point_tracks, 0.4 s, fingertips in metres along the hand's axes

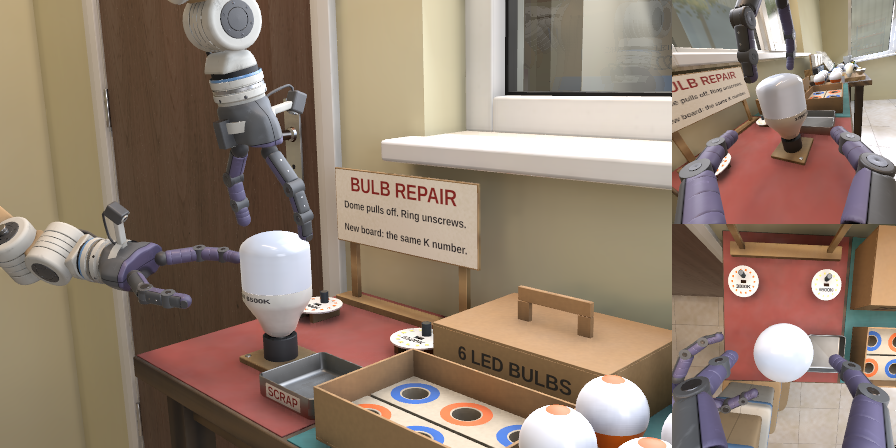R -76 -3 913, 20 92 33, 65 13 -75, 106, tips 0 -62 146, 0 61 147. L -161 67 969, 93 11 -36, -38 37 -85, 109, tips 0 63 146, 0 -62 147. Base. Camera 361, -4 -98 -21
0: (246.6, 122.4, 0.874)
1: (241.3, 214.0, 0.961)
2: (304.1, 227.5, 0.866)
3 thumb: (0.000, -0.062, 0.146)
4 index: (0.000, 0.061, 0.147)
10: (127.3, 264.0, 1.013)
11: (178.6, 300.0, 0.915)
12: (231.8, 255.7, 1.024)
13 thumb: (0.000, 0.063, 0.146)
14 index: (0.000, -0.062, 0.147)
base: (0.000, 0.000, 0.000)

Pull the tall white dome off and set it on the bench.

0: (249.2, 150.1, 0.882)
1: (243.9, 238.4, 0.969)
2: (306.6, 254.3, 0.874)
10: (168.5, 281.0, 0.994)
11: (222.8, 303.8, 0.890)
12: (274.5, 273.8, 1.005)
13 thumb: (0.000, 0.064, 0.146)
14 index: (0.000, -0.062, 0.146)
